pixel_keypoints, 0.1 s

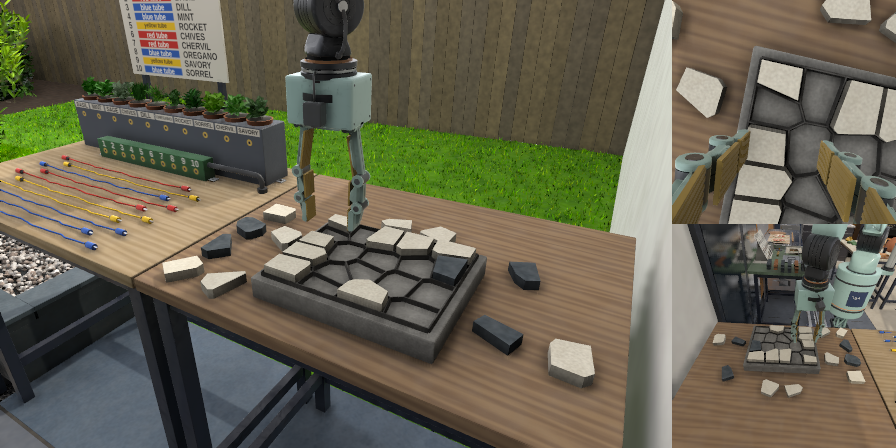R -9 -23 845, 1 90 44, 89 19 -41, 79. Camera 472, -2 -90 -44

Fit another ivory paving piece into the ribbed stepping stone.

R515377548491463541539475550
